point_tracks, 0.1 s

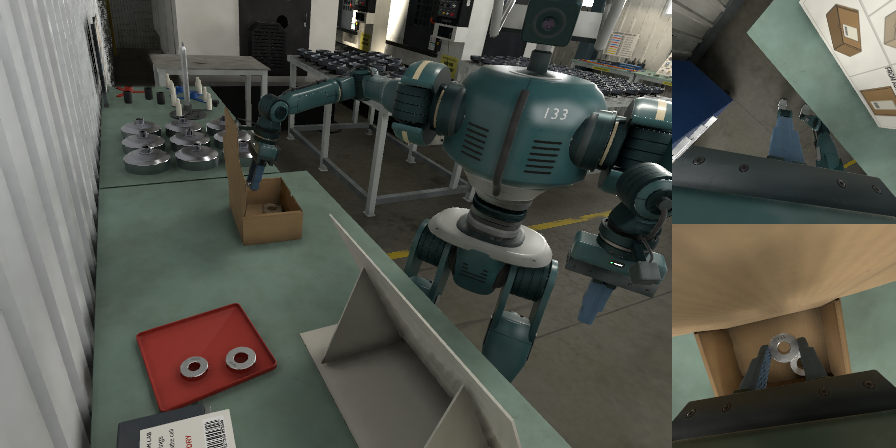R -228 -115 1161, -33 87 37, -36 -48 80, 38. L 386 138 650, -10 87 49, -86 -32 39, 0. Base. Camera 1454, 9 -87 -49
0: (263.4, 139.9, 1.116)
1: (254.1, 185.4, 1.137)
2: (249.9, 177.0, 1.184)
10: (619.6, 247.3, 0.592)
11: (579.0, 310.3, 0.654)
12: (593.3, 315.5, 0.646)
base: (0.000, 0.000, 0.000)

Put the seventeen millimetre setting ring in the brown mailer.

0: (260.8, 137.5, 1.133)
1: (251.1, 181.6, 1.158)
2: (247.7, 174.7, 1.197)
10: (619.7, 247.3, 0.591)
11: (579.2, 310.3, 0.654)
12: (593.5, 315.5, 0.646)
